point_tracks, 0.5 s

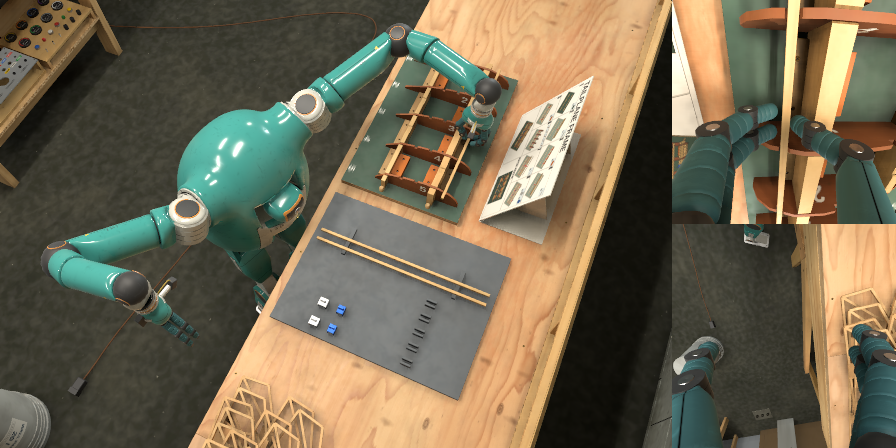R -409 243 1527, 11 46 88, 84 43 -33, 126, tips 0 -75 146, 12 74 147, -12 74 147. L 408 -263 1905, -1 41 91, -91 -39 16, 12, tips 0 15 145, 12 -14 147, -12 -14 147. Base. Camera 1681, -6 -45 -89
0: (149.8, 305.7, 1.421)
1: (145.8, 308.3, 1.551)
2: (190.7, 337.3, 1.503)
3: (0.000, -0.075, 0.146)
4: (0.012, 0.074, 0.147)
5: (-0.012, 0.074, 0.147)
10: (477.6, 114.5, 1.796)
11: (464.0, 134.8, 1.908)
12: (473.8, 138.7, 1.903)
13: (0.000, 0.015, 0.145)
14: (0.012, -0.014, 0.147)
15: (-0.012, -0.014, 0.147)
base: (0.000, 0.000, 0.000)

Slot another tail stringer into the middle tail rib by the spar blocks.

0: (149.8, 305.7, 1.421)
1: (145.7, 308.3, 1.551)
2: (190.6, 337.4, 1.503)
10: (474.5, 117.5, 1.757)
11: (459.7, 139.0, 1.867)
12: (471.5, 142.2, 1.863)
13: (0.000, 0.017, 0.146)
14: (0.012, -0.015, 0.147)
15: (-0.012, -0.015, 0.147)
